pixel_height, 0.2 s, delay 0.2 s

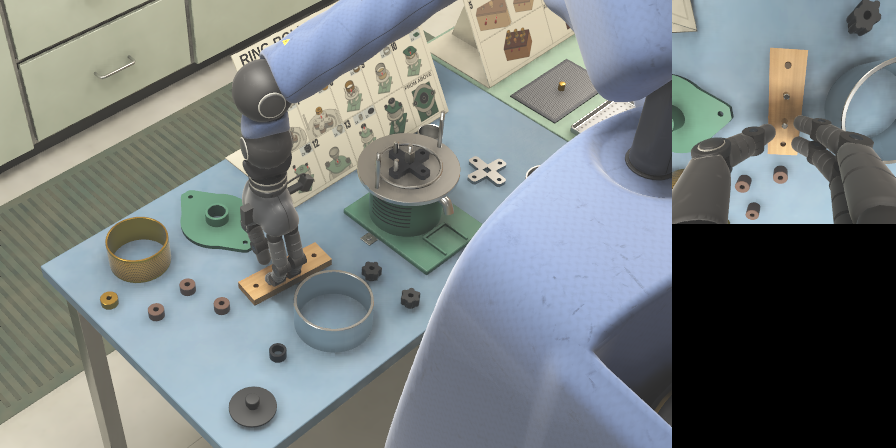R -90 1309 1195, 0 100 -1, 59 0 -81, 22, tips 0 -23 176, 15 22 178, -15 21 178. Base. Camera 1360, 1 71 70, 100 -1 0

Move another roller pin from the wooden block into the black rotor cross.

R271265042500500500499t500500500i500501499m500500500 B500500500
